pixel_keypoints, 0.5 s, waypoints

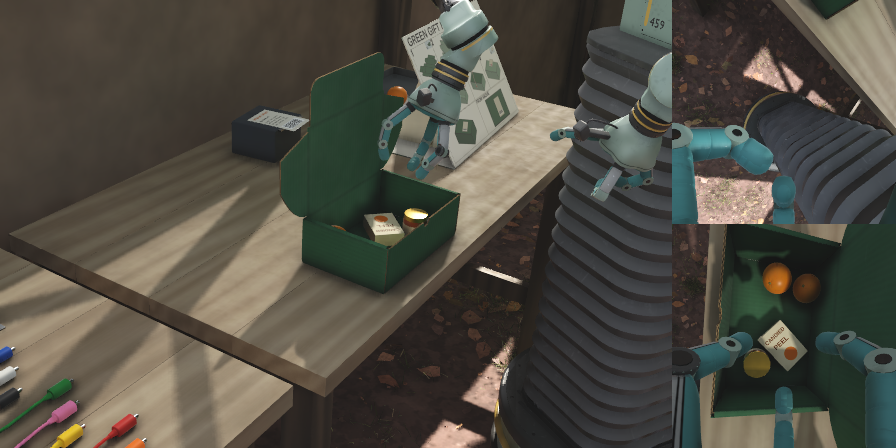R 124 -107 1479, -43 88 19, -55 -42 72, 66, tips 0 -41 146, 35 21 147, -36 20 146. L 420 -54 1373, -28 63 72, -52 -73 44, 84, tips 0 112 126, 16 -9 108, -16 -10 108. Base. Camera 1539, 5 -88 -48

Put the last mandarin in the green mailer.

R640253567614348569604328580t500499500i500500500m500500500 L796371500735415501779486499t500501501i500500500m500500500 B500500500
